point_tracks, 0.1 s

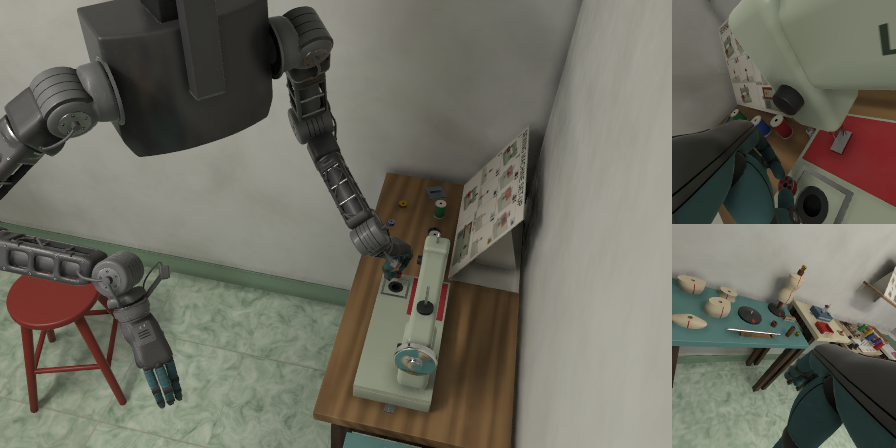R -332 289 1275, -2 73 68, 52 59 -62, 96, tips 15 -12 123, 21 106 124, 4 106 125, -13 107 122. L 160 131 1739, -1 74 67, -69 49 -54, 6, tips 18 -31 107, 18 -61 108, 6 -44 63, -10 -42 56. Base. Camera 1355, 2 -73 -68
0: (152.4, 334.4, 1.193)
1: (152.8, 351.3, 1.311)
2: (174.2, 395.2, 1.239)
3: (0.015, -0.012, 0.123)
4: (0.021, 0.106, 0.124)
5: (0.004, 0.106, 0.125)
6: (-0.013, 0.107, 0.122)
10: (399.1, 239.8, 1.658)
11: (392.7, 275.4, 1.731)
12: (399.1, 270.1, 1.746)
13: (0.018, -0.031, 0.107)
14: (0.018, -0.061, 0.108)
15: (0.006, -0.044, 0.063)
16: (-0.010, -0.042, 0.056)
base: (0.000, 0.000, 0.000)

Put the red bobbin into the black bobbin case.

0: (152.4, 334.4, 1.193)
1: (152.7, 351.3, 1.311)
2: (174.2, 395.2, 1.239)
10: (397.6, 246.1, 1.649)
11: (391.9, 280.9, 1.724)
12: (396.9, 276.8, 1.735)
13: (0.018, -0.037, 0.103)
14: (0.019, -0.053, 0.104)
